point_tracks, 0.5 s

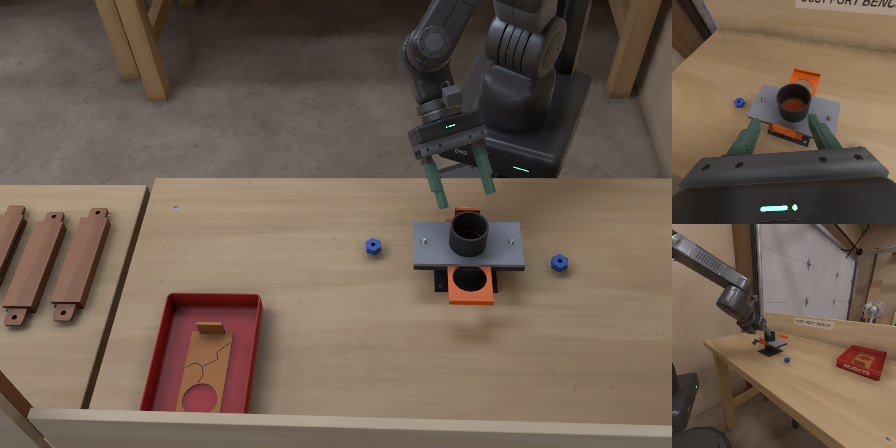R 203 -48 1123, 30 95 3, -94 30 -17, 69. Base. Camera 972, -6 -63 -78
0: (442.0, 119.1, 1.120)
1: (490.2, 184.3, 1.131)
2: (438.4, 200.9, 1.116)
base: (0.000, 0.000, 0.000)

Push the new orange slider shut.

0: (443.2, 127.7, 1.175)
1: (489.9, 188.8, 1.188)
2: (441.4, 205.7, 1.171)
